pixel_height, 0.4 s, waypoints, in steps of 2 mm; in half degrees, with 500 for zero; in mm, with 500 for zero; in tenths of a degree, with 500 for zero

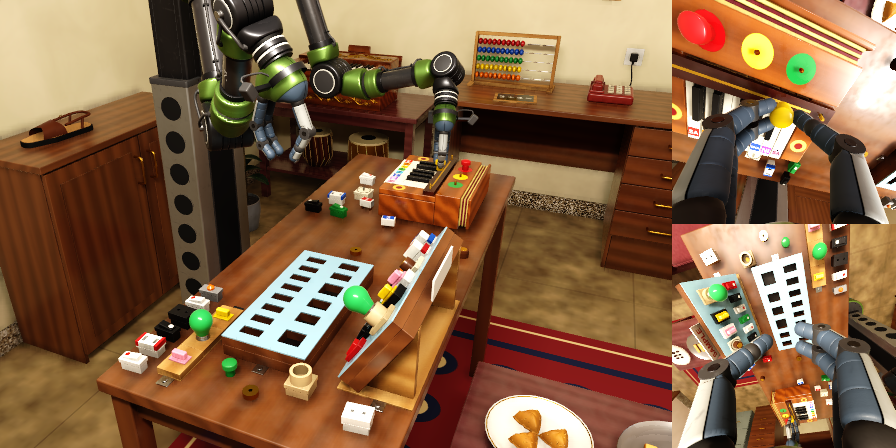R -87 334 928, 0 100 0, -84 -1 54, 24, tips 0 -21 145, 12 20 147, -12 20 147. L 279 555 1467, 0 100 0, -15 0 -99, 17, tips 0 17 145, 12 -17 147, -12 -17 147. Base. Camera 1511, 0 45 89, 100 0 0

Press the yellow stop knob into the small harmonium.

R283150589500500500501t500500500i500500500m500500500 L461157476500500500485t500487495i500511496m500512496 B500500500
